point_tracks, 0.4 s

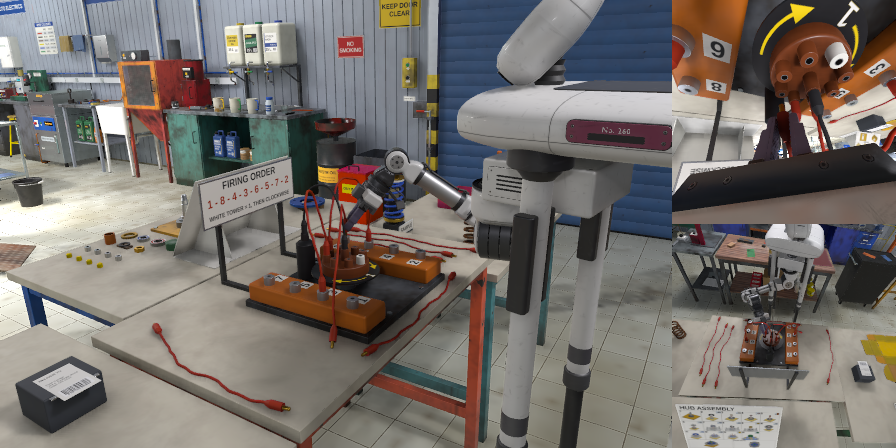R 33 2 1529, -58 77 25, 8 36 -93, 16. Base. Camera 662, -4 -95 -31
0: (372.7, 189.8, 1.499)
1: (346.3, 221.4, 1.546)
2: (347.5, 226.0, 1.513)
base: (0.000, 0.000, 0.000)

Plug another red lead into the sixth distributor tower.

0: (369.3, 191.0, 1.503)
1: (343.1, 223.5, 1.540)
2: (343.6, 225.9, 1.521)
